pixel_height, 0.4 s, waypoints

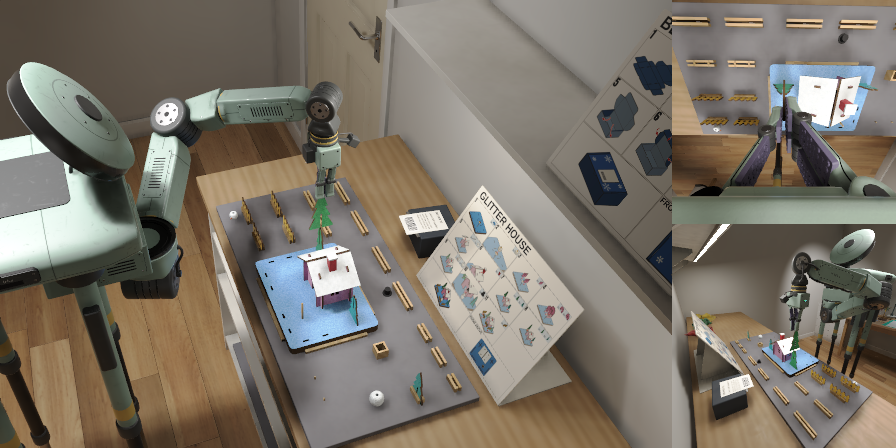R -9 1144 1377, 0 100 0, 36 0 -93, 3. Base. Camera 1405, 1 67 74, 100 -2 0

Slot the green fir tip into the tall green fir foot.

R322203217500500500497
